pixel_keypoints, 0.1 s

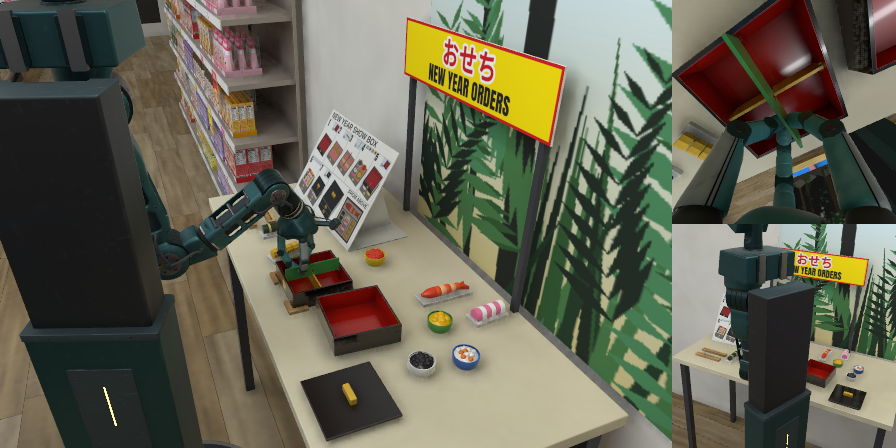R -89 104 1329, 3 90 43, -62 35 -70, 0, tips 0 -7 151, 10 6 152, -6 3 151. Base. Camera 810, -2 -87 -49

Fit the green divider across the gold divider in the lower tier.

R460499502467562504459569500t500514491i479487486m517491489 B500500500
